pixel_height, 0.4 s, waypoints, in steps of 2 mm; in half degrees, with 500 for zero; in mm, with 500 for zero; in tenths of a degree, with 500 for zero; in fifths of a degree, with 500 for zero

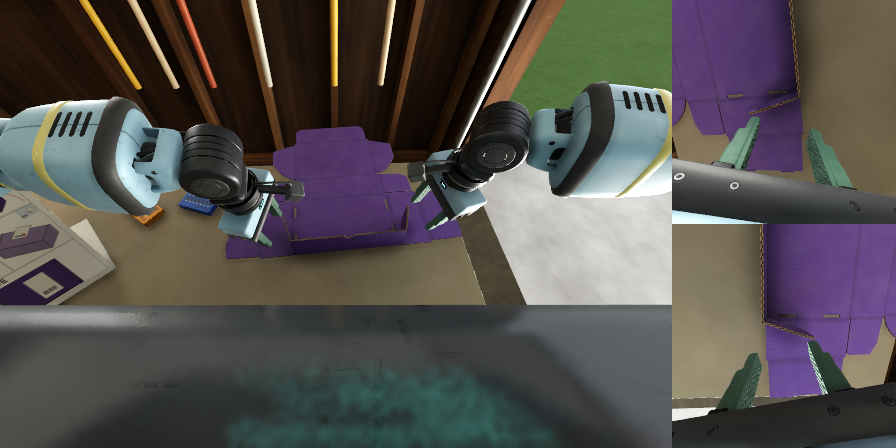R 183 429 322, -17 97 14, -35 -19 92, 54. L -129 430 284, 11 98 19, -23 21 -95, 54. Base. Head 0 56. Camera 1400, 0 83 56, 100 0 0

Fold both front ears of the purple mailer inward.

R421219468488530516500 L269238468489462479500 B500500500 E500500
